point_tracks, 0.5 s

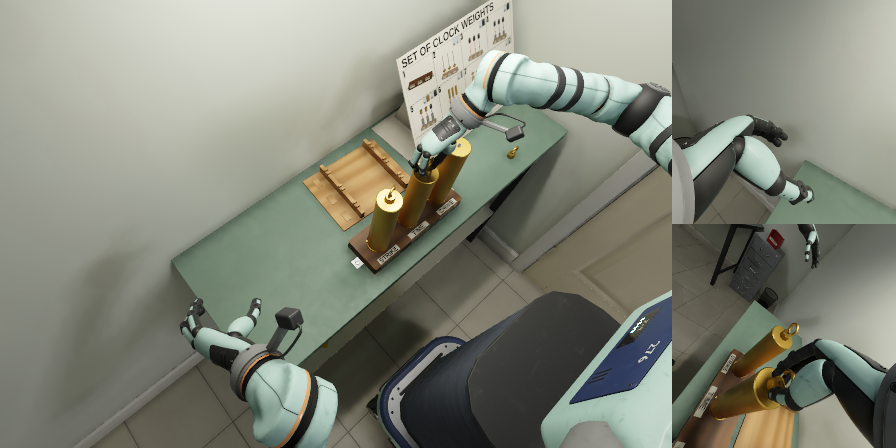R 180 -110 758, -1 45 89, -92 35 -19, 11, tips 11 27 104, 20 50 105, 5 51 105. L -153 116 548, -8 -39 92, 100 -7 6, 66, tips 13 0 105, 20 -79 106, 5 -79 105. Base. Camera 866, 2 -46 -89
0: (443.3, 124.9, 0.651)
1: (434.1, 164.0, 0.761)
2: (420.3, 169.1, 0.755)
3: (0.011, 0.027, 0.104)
4: (0.020, 0.050, 0.105)
5: (0.005, 0.051, 0.105)
10: (207.7, 368.1, 0.438)
11: (257.2, 303.3, 0.551)
12: (195.0, 308.2, 0.546)
13: (0.013, 0.000, 0.105)
14: (0.020, -0.079, 0.106)
15: (0.005, -0.079, 0.105)
base: (0.000, 0.000, 0.000)

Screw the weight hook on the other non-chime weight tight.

0: (444.2, 124.0, 0.650)
1: (432.4, 169.0, 0.754)
2: (423.5, 163.9, 0.759)
3: (0.015, 0.050, 0.095)
4: (0.018, 0.039, 0.101)
5: (0.005, 0.040, 0.100)
10: (207.8, 368.2, 0.438)
11: (257.1, 303.4, 0.551)
12: (195.1, 308.3, 0.546)
13: (0.012, 0.000, 0.105)
